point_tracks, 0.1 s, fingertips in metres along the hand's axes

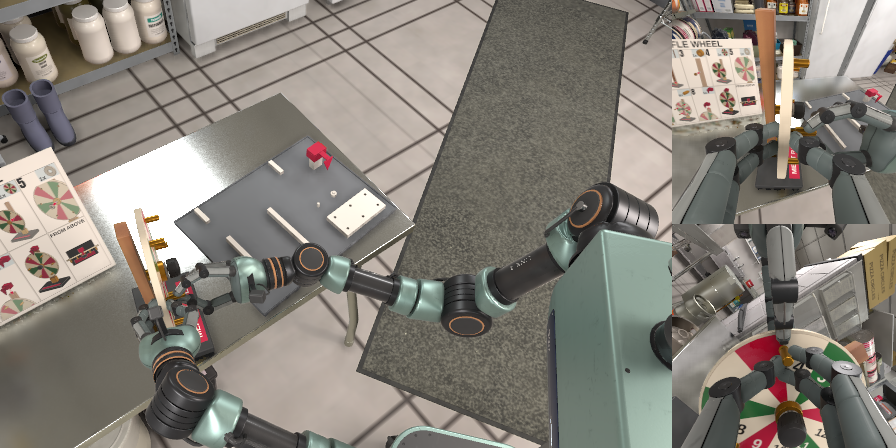R -269 123 962, -92 19 -34, -2 -90 -43, 0, tips 0 -7 145, 12 13 147, -12 -1 143. L -291 143 923, -36 -40 84, 92 -27 27, 6, tips 0 12 145, 12 -11 146, -12 -11 146. Base. Camera 1127, 8 -58 -81
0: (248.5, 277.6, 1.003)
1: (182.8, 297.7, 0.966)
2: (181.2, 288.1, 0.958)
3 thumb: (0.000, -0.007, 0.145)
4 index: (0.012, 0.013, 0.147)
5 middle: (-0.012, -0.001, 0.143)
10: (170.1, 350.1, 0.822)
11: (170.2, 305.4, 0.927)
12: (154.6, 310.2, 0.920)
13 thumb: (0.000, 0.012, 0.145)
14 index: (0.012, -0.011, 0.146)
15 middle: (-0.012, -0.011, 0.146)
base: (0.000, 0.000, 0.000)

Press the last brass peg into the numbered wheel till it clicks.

0: (246.3, 278.3, 1.002)
1: (180.4, 298.5, 0.965)
2: (178.7, 288.8, 0.956)
3 thumb: (0.000, 0.011, 0.135)
4 index: (0.012, -0.011, 0.135)
5 middle: (-0.012, -0.008, 0.139)
10: (173.6, 349.0, 0.824)
11: (171.7, 305.0, 0.928)
12: (159.8, 308.6, 0.922)
13 thumb: (0.000, -0.009, 0.134)
14 index: (0.012, 0.006, 0.138)
15 middle: (-0.012, 0.007, 0.139)
